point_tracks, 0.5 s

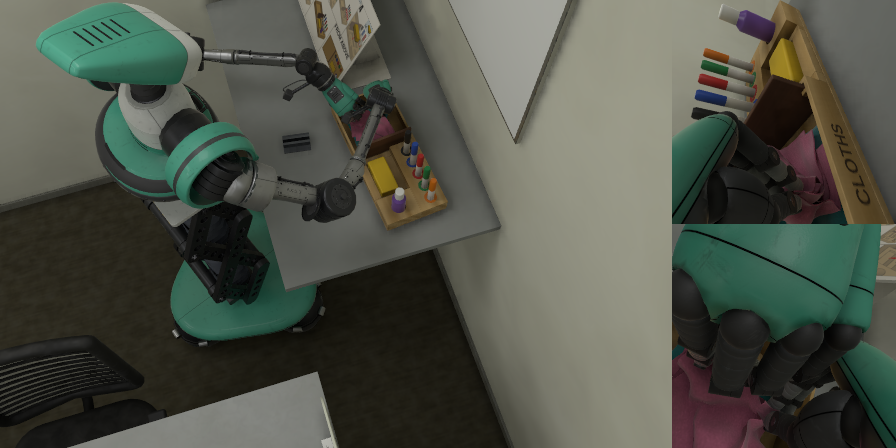R 126 -336 1996, 30 32 90, -35 -84 42, 0, tips 18 41 125, 22 54 126, 9 52 126, -12 47 122, -28 49 109. L 51 -311 1985, 47 22 86, -49 -74 46, 0, tips 14 -38 125, 22 -51 126, 3 -49 126, -13 -47 122, -28 -49 109. Base. Camera 1761, -4 -40 -92
0: (367.7, 87.0, 1.888)
1: (379.8, 110.3, 1.992)
2: (377.2, 105.0, 2.000)
3: (0.018, 0.041, 0.125)
4: (0.022, 0.054, 0.126)
5: (0.009, 0.052, 0.126)
6: (-0.012, 0.047, 0.122)
7: (-0.028, 0.049, 0.109)
10: (333.2, 100.0, 1.882)
11: (350.9, 113.1, 1.990)
12: (354.4, 117.7, 1.980)
13: (0.014, -0.038, 0.125)
14: (0.022, -0.051, 0.126)
15: (0.003, -0.049, 0.126)
16: (-0.013, -0.047, 0.122)
17: (-0.028, -0.049, 0.109)
base: (0.000, 0.000, 0.000)

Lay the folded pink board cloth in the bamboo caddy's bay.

0: (363.3, 83.2, 1.917)
1: (375.5, 106.3, 2.021)
2: (372.9, 101.1, 2.029)
3: (0.022, 0.083, 0.099)
4: (0.019, 0.028, 0.113)
5: (0.005, 0.040, 0.119)
6: (-0.012, 0.048, 0.122)
7: (-0.027, 0.049, 0.109)
10: (329.5, 95.6, 1.912)
11: (347.1, 108.7, 2.019)
12: (350.6, 113.2, 2.010)
13: (0.022, -0.082, 0.099)
14: (0.018, -0.024, 0.113)
15: (0.006, -0.035, 0.119)
